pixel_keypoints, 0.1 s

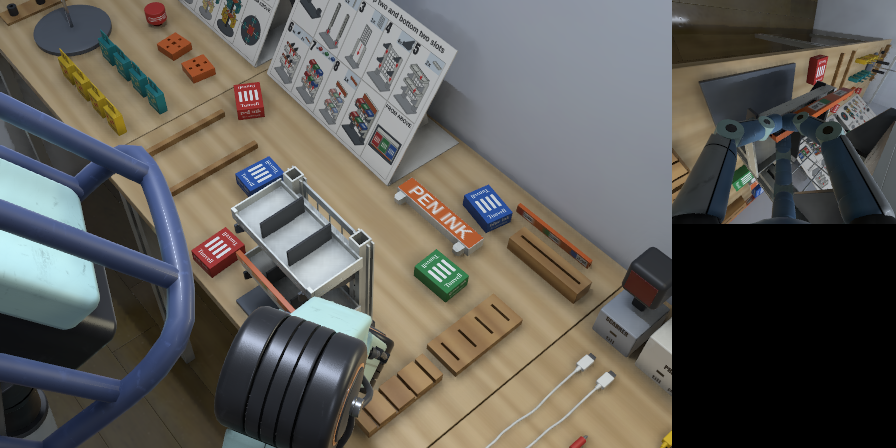R -58 150 1226, -33 -4 94, -5 -100 -6, 4, tips 0 -9 145, 6 1 145, -14 7 146. Base. Camera 2062, -1 -62 -79

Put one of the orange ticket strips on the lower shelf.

R486668500462656500461637500t500507497i487495492m515492492 B500500500
